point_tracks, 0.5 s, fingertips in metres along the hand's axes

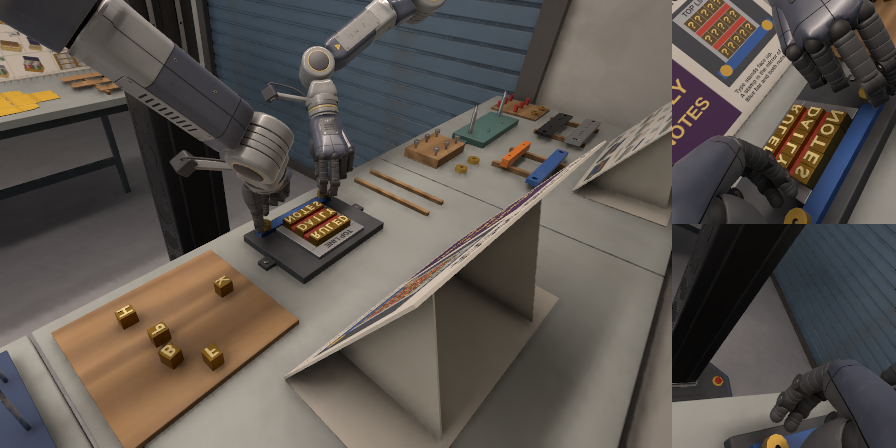R -136 -12 689, -7 75 66, -12 -66 74, 30, tips 16 24 124, 24 69 125, 6 70 125, -10 40 66, -22 39 60. L -26 -76 786, -3 85 52, -31 -50 81, 30, tips 15 -24 124, 24 -69 125, 6 -69 125, -10 -40 66, -21 -39 60. Base. Camera 1305, 5 -81 -59
0: (254.5, 158.9, 0.610)
1: (258.9, 225.8, 0.671)
2: (259.5, 207.6, 0.708)
3 thumb: (0.016, 0.024, 0.124)
4 index: (0.024, 0.069, 0.125)
5 middle: (0.006, 0.070, 0.125)
6 ring: (-0.010, 0.040, 0.066)
7 little: (-0.022, 0.039, 0.060)
10: (323.5, 128.3, 0.724)
11: (319.1, 180.9, 0.806)
12: (326.0, 191.3, 0.766)
13 thumb: (0.015, -0.024, 0.124)
14 index: (0.024, -0.069, 0.125)
15 middle: (0.006, -0.069, 0.125)
16 ring: (-0.010, -0.040, 0.066)
17 little: (-0.021, -0.039, 0.060)
base: (0.000, 0.000, 0.000)

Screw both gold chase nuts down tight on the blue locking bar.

0: (260.5, 162.3, 0.617)
1: (270.4, 226.5, 0.683)
2: (249.7, 214.4, 0.701)
3 thumb: (0.015, 0.024, 0.124)
5 middle: (0.006, 0.070, 0.126)
7 little: (-0.021, 0.039, 0.059)
10: (318.6, 132.6, 0.723)
11: (310.8, 186.6, 0.799)
12: (332.5, 190.8, 0.782)
14 index: (0.024, -0.068, 0.125)
15 middle: (0.006, -0.070, 0.125)
17 little: (-0.022, -0.040, 0.059)
